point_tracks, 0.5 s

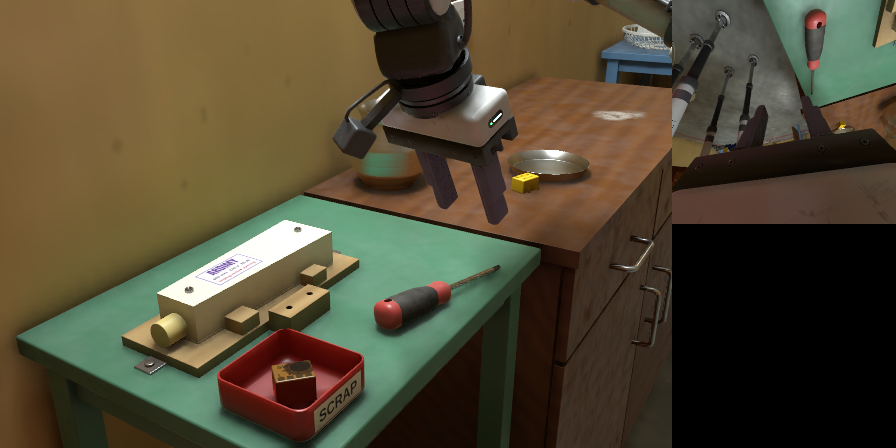R 126 -22 678, 35 72 61, -67 -26 69, 48. Base. Camera 1179, -3 -92 -39
0: (435.6, 94.1, 0.605)
1: (499.1, 208.6, 0.655)
2: (441.0, 191.3, 0.702)
base: (0.000, 0.000, 0.000)

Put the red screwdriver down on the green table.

done
